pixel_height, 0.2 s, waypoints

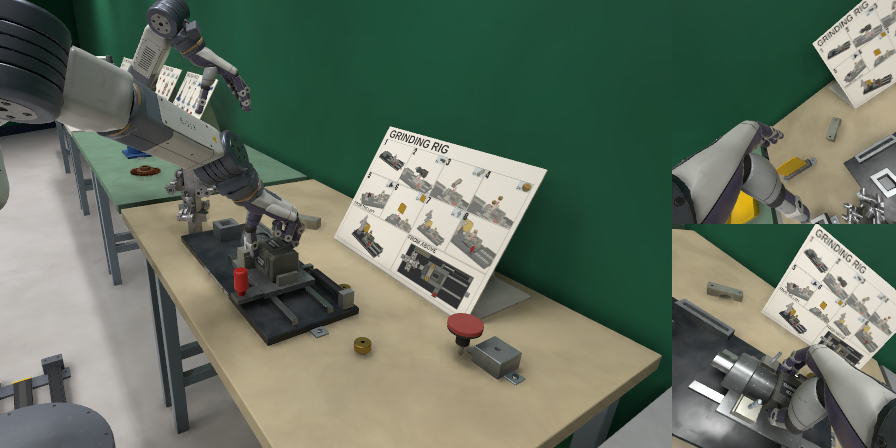R -110 380 793, -6 100 8, 83 1 55, 50, tips 14 13 124, 23 78 125, 6 78 125, -10 43 56, -22 42 51. L -262 172 1116, 0 100 0, -83 0 -56, 96, tips 15 12 123, 21 -106 124, 4 -106 125, -13 -107 122, -28 -104 102. Base. Camera 466, 1 38 92, 100 -4 0

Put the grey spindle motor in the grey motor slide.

R270246085501499500515t500490499i500511500m500511500r500499502l501499501 L222107294 B500500500
